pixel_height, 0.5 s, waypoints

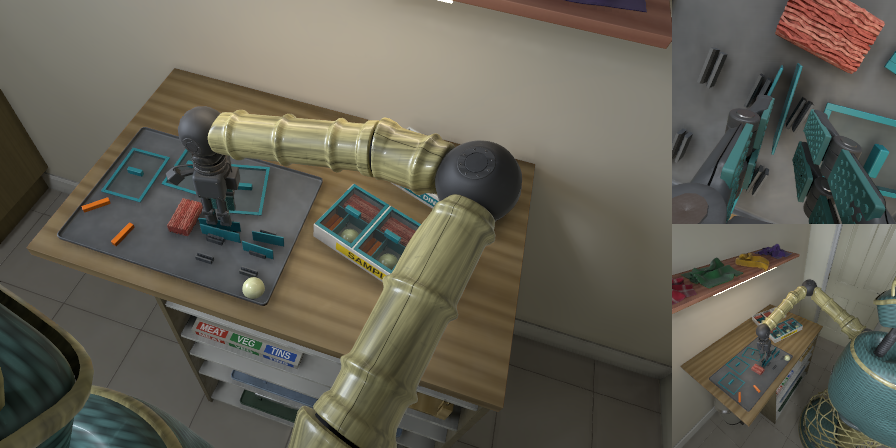R -199 880 649, 0 100 -1, 9 1 100, 30. Base. Camera 954, 4 82 58, 100 -5 0

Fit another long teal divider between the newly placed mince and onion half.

R222214059500500500479 B500500500
